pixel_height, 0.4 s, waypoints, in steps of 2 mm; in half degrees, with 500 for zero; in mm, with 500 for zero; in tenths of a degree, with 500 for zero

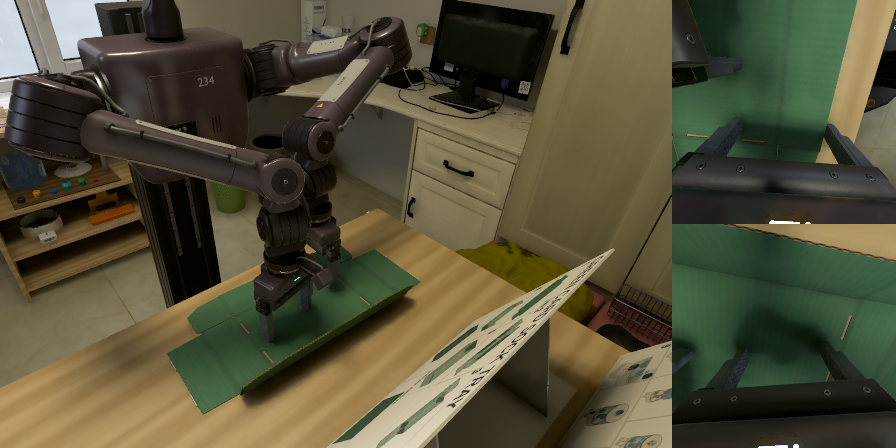R -71 581 551, 0 100 0, -58 0 -81, 94. L -27 575 689, 1 100 -2, -64 2 77, 108. Base. Camera 1395, 2 56 83, 100 -3 0

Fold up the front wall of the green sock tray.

R285320401499499502501 L322260429498499499498 B500500500
